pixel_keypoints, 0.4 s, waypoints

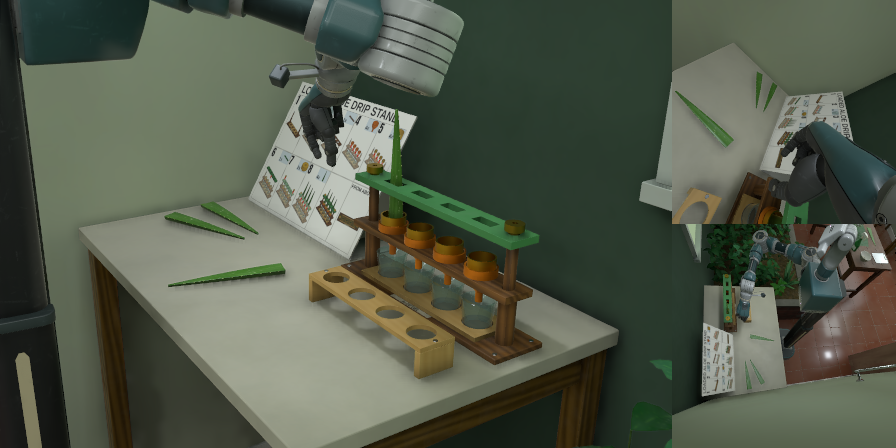R -21 -118 1338, 15 91 39, -45 -29 85, 22, tips 15 21 125, 15 73 126, 7 43 74, -10 40 66, -22 39 59. Base. Camera 595, 1 -94 -35

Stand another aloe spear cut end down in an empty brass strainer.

R377415523423491531417482528t500500500i500500500m500500500r500500500l500500499 B500500500
